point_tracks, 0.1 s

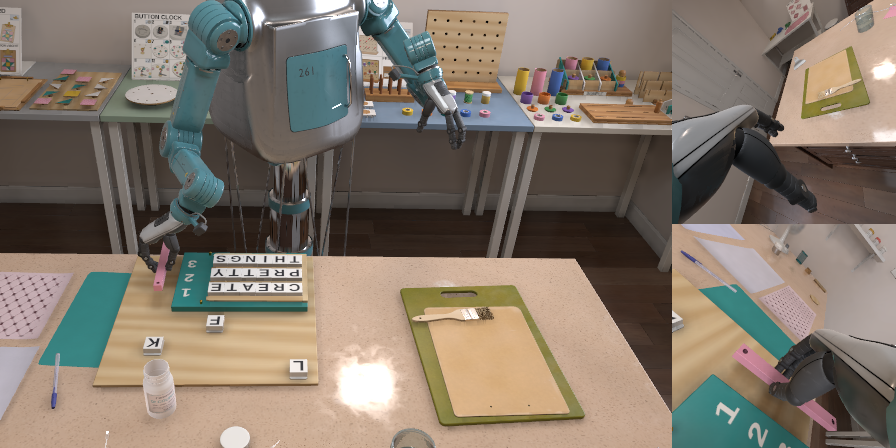R -396 94 1442, -5 84 54, -100 -1 -8, 13, tips 15 32 124, 22 59 126, 5 61 125. L 257 -222 1609, -5 84 54, -67 -43 60, 96, tips 15 12 123, 21 -106 124, 4 -106 125. Base. Camera 960, 5 -84 -54
0: (154.8, 219.8, 1.377)
1: (167.6, 264.6, 1.443)
2: (152.9, 264.5, 1.440)
3: (0.015, 0.032, 0.124)
4: (0.022, 0.059, 0.126)
5: (0.005, 0.061, 0.125)
10: (443.3, 90.2, 1.544)
11: (419.3, 127.6, 1.644)
12: (454.6, 143.4, 1.574)
13: (0.015, 0.012, 0.123)
14: (0.021, -0.106, 0.124)
15: (0.004, -0.106, 0.125)
base: (0.000, 0.000, 0.000)

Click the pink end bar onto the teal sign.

0: (174.5, 220.1, 1.380)
1: (183.6, 264.6, 1.446)
2: (174.7, 264.6, 1.444)
3: (0.017, 0.051, 0.117)
4: (0.021, 0.047, 0.121)
5: (0.004, 0.054, 0.123)
10: (443.4, 90.2, 1.544)
11: (419.4, 127.6, 1.644)
12: (454.7, 143.4, 1.574)
